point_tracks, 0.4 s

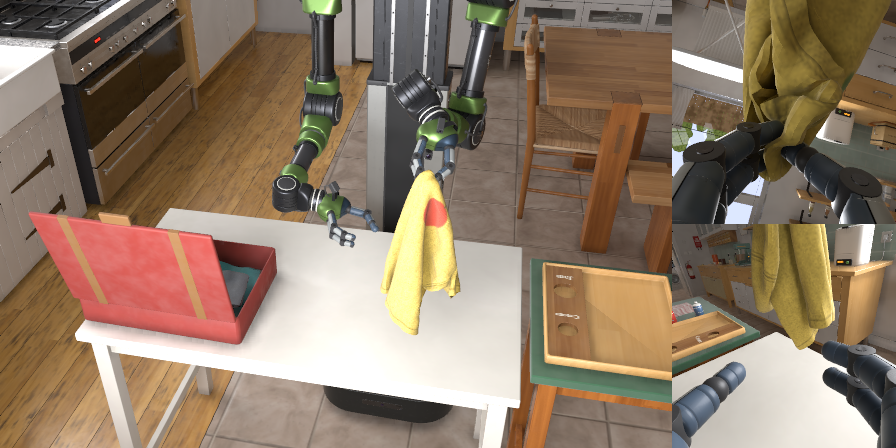R 64 23 1783, 62 57 -54, -78 36 -52, 60, tips 0 -39 145, 12 38 147, -12 38 146. L 198 -94 1507, -20 85 -48, 98 21 -3, 0, tips 0 4 145, 12 -8 147, -12 -9 148. Base. Camera 1232, -1 -83 -56
0: (330.9, 205.4, 1.847)
1: (372.8, 226.4, 1.803)
2: (348.5, 238.2, 1.762)
3: (0.000, -0.039, 0.145)
4: (0.012, 0.038, 0.147)
5: (-0.012, 0.038, 0.146)
10: (436.9, 132.9, 1.565)
11: (434.0, 179.3, 1.507)
12: (424.6, 177.3, 1.507)
13: (0.000, 0.004, 0.145)
14: (0.012, -0.008, 0.147)
15: (-0.012, -0.009, 0.148)
base: (0.000, 0.000, 0.000)

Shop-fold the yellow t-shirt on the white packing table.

0: (323.8, 206.3, 1.823)
1: (368.1, 225.5, 1.786)
2: (345.0, 238.7, 1.741)
10: (436.8, 137.3, 1.560)
11: (433.5, 182.9, 1.499)
12: (424.9, 179.5, 1.495)
13: (0.000, -0.027, 0.124)
14: (0.012, 0.016, 0.134)
15: (-0.012, 0.018, 0.133)
